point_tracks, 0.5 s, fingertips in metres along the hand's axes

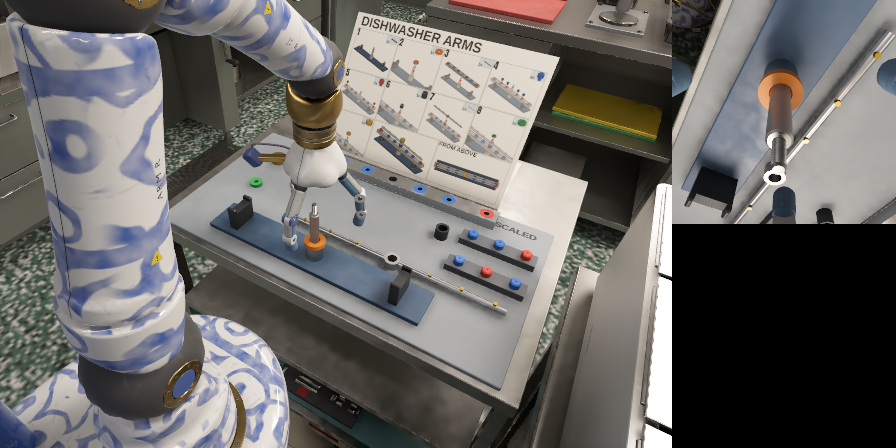R -33 -10 729, -2 73 69, 51 -58 63, 119, tips 0 -67 147, 59 34 147, -59 34 147. Base. Camera 598, 3 -73 -68
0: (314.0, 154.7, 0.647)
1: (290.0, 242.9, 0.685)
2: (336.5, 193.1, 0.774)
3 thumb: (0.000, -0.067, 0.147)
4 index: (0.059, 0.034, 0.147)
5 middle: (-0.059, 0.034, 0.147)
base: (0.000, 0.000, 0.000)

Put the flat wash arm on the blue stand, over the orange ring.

0: (345.0, 99.6, 0.653)
1: (324.3, 184.4, 0.699)
2: (357.0, 153.0, 0.767)
3 thumb: (0.000, -0.055, 0.147)
4 index: (0.040, 0.024, 0.147)
5 middle: (-0.040, 0.023, 0.147)
